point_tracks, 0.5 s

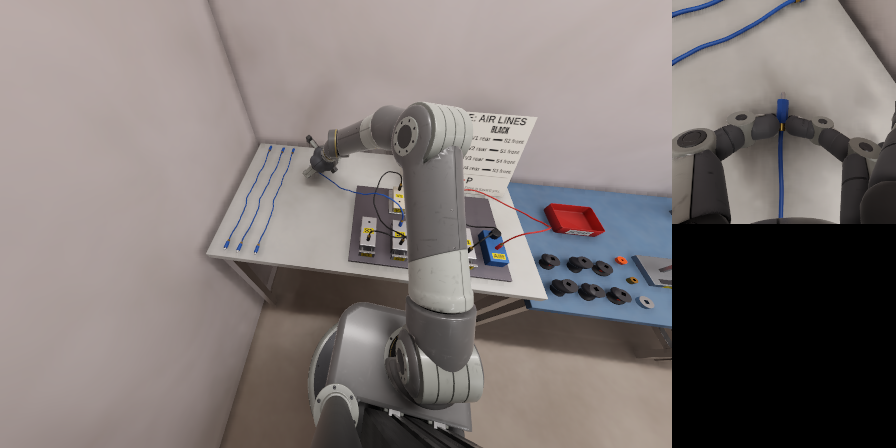R -92 -243 982, -37 6 93, 69 -65 32, 5, tips 0 -17 158, 30 118 162, 0 11 161, -30 120 161. Base. Head 13 57. Camera 1546, 0 -54 -84
0: (322.8, 158.6, 0.871)
1: (311.9, 169.2, 0.978)
2: (316.0, 165.9, 0.986)
3: (0.000, -0.017, 0.158)
4: (0.030, 0.118, 0.162)
5: (0.000, 0.011, 0.161)
6: (-0.030, 0.120, 0.161)
base: (0.000, 0.000, 0.000)
head: (0.220, 0.997)

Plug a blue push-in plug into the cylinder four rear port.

0: (322.7, 156.5, 0.863)
1: (312.1, 167.1, 0.971)
2: (315.4, 164.5, 0.977)
3: (0.000, -0.009, 0.154)
4: (0.030, 0.107, 0.170)
5: (0.000, 0.000, 0.154)
6: (-0.030, 0.110, 0.168)
